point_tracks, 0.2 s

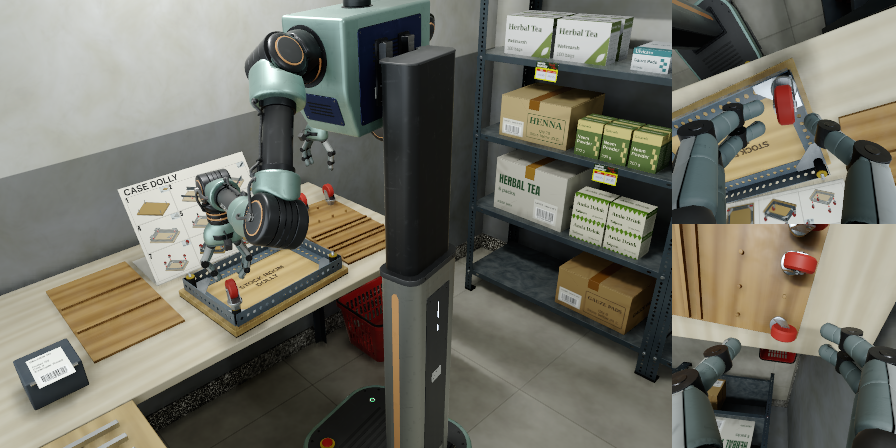R -60 -213 1985, 6 89 46, -79 -24 57, 78, tips 0 -52 146, 12 43 147, -12 43 147. L -263 121 1400, 6 89 46, -95 19 -25, 38, tips 0 28 145, 12 -27 146, -12 -26 146. Base. Camera 895, -6 -89 -46
0: (315.2, 129.2, 1.930)
1: (328.8, 164.7, 1.957)
2: (307.2, 159.8, 2.012)
3: (0.000, -0.052, 0.146)
4: (0.012, 0.043, 0.147)
5: (-0.012, 0.043, 0.147)
10: (221.1, 229.3, 1.345)
11: (216.7, 274.7, 1.393)
12: (240.1, 269.7, 1.407)
13: (0.000, 0.028, 0.145)
14: (0.012, -0.027, 0.146)
15: (-0.012, -0.026, 0.146)
base: (0.000, 0.000, 0.000)

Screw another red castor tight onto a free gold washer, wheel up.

0: (317.1, 131.8, 1.941)
1: (324.8, 168.0, 1.964)
2: (314.6, 161.3, 2.028)
3: (0.000, -0.043, 0.146)
4: (0.012, 0.031, 0.147)
5: (-0.012, 0.031, 0.147)
10: (218.6, 214.8, 1.328)
11: (214.2, 261.3, 1.376)
12: (238.2, 256.3, 1.390)
13: (0.000, 0.029, 0.145)
14: (0.012, -0.028, 0.146)
15: (-0.012, -0.027, 0.146)
